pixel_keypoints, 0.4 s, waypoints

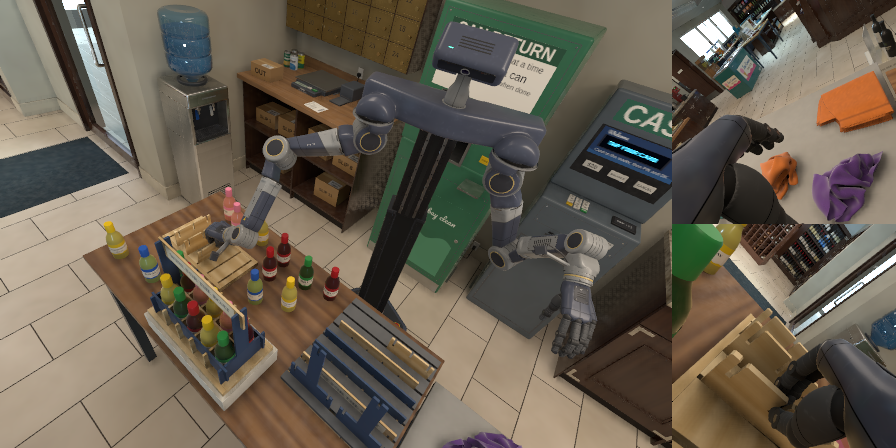R -453 73 1222, -31 46 83, -76 -65 8, 1, tips 15 37 124, 23 54 125, 7 53 126, -10 43 56, -22 42 51. L 539 272 818, -22 85 48, 25 -43 87, 96, tips 15 12 123, 21 -106 124, 4 -106 125, -13 -107 122, -28 -104 102. Base. Camera 1013, 15 -72 -67

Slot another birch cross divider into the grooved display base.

R375501504380527502378525502t500508497i500496499m499496497r500499500l500500500 L739607499705636499720686499 B500500500
